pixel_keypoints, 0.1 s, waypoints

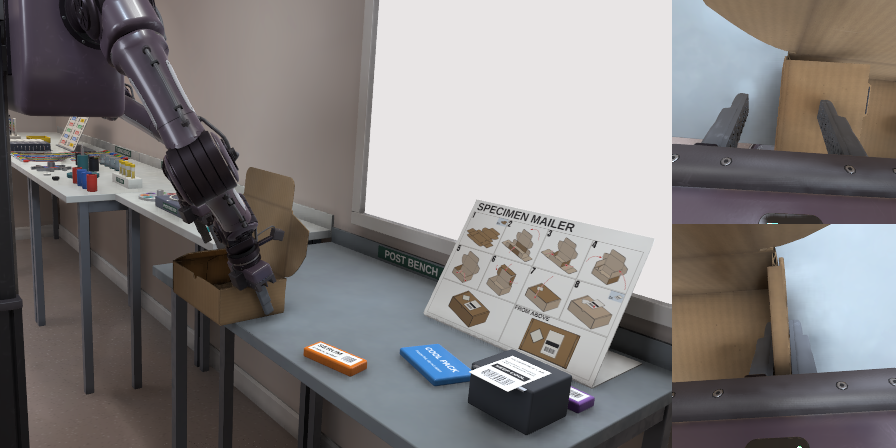R -157 184 1354, 27 85 45, 62 20 -76, 9. L -305 42 1513, 28 85 45, 62 20 -76, 65. Base. Camera 505, 6 -97 -22

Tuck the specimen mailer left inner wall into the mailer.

R410557500426621499431626503 L363488502390555500373542504 B500500500
